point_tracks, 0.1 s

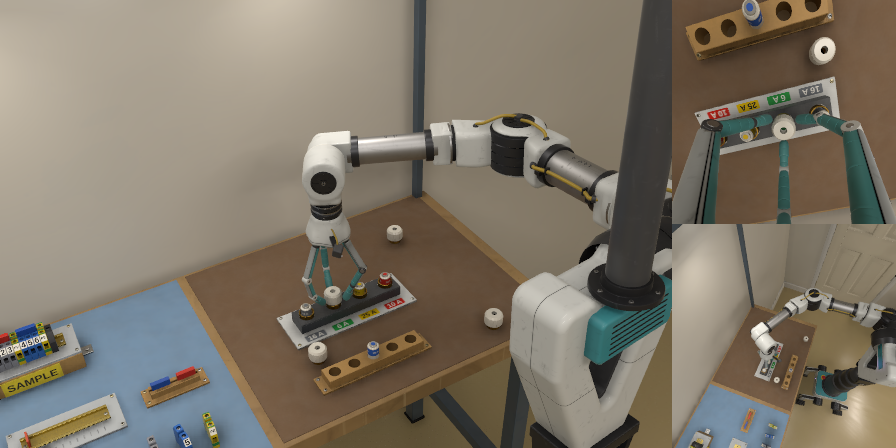R -7 142 1554, 5 81 59, -96 -12 25, 42, tips 0 -27 199, 23 14 199, -24 14 199. Base. Camera 1090, -5 -81 -59
0: (328.2, 245.8, 1.484)
1: (346.1, 294.5, 1.546)
2: (317.2, 290.1, 1.562)
3: (0.000, -0.027, 0.199)
4: (0.023, 0.014, 0.199)
5: (-0.024, 0.014, 0.199)
base: (0.000, 0.000, 0.000)

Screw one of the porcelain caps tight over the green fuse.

0: (328.2, 246.0, 1.484)
1: (346.1, 294.5, 1.547)
2: (317.1, 290.4, 1.562)
